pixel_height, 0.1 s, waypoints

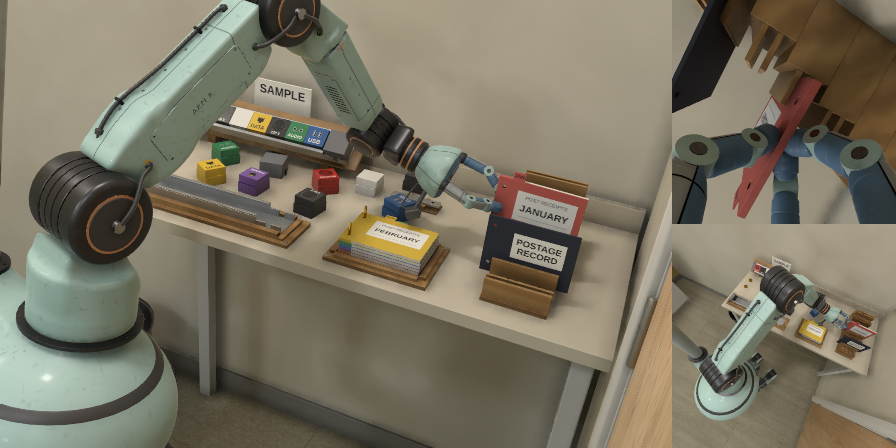R 319 588 1144, 87 31 -39, 41 0 91, 1, tips 0 -11 146, 5 4 144, -5 4 145. Base. Camera 698, 4 49 87, 100 -7 0

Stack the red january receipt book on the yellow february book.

R476188127500500500527t500525484i474483476m528482474 B500500500
